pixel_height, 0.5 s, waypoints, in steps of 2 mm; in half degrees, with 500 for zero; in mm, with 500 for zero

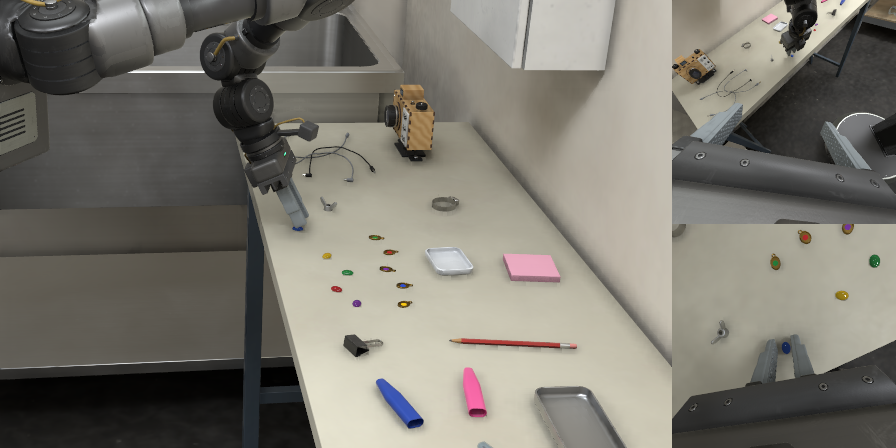R -21 746 1681, 46 89 -4, -9 0 -100, 20. L -369 524 1945, 68 62 -39, -68 32 -66, 110. Camera 1571, 2 41 91, 100 -5 0

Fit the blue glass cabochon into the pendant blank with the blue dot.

R298221407500500500500 L111030523
